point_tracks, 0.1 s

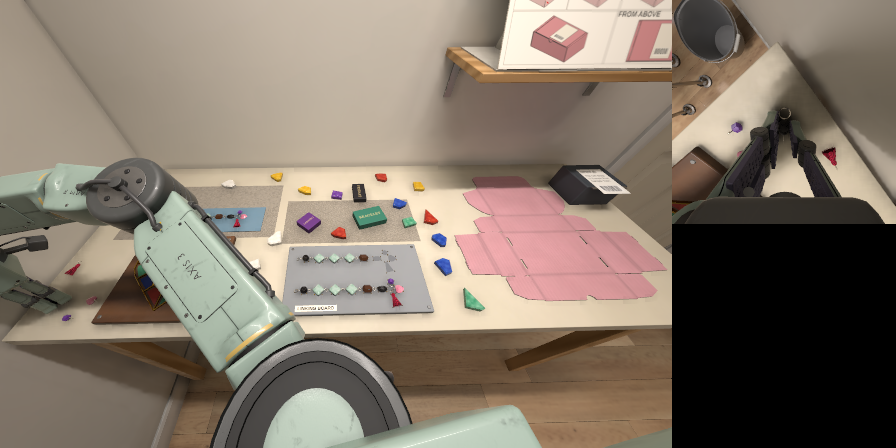R -623 162 510, 0 66 75, -79 -46 40, 13. Base. Head -11 49. Camera 1290, 0 -66 -75
0: (-11.1, 269.2, 0.420)
1: (52.4, 301.8, 0.504)
2: (47.8, 292.8, 0.517)
base: (0.000, 0.000, 0.000)
head: (-0.198, 0.847)

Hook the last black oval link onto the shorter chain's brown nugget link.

0: (-16.7, 266.6, 0.413)
1: (48.3, 299.6, 0.498)
2: (44.2, 291.4, 0.510)
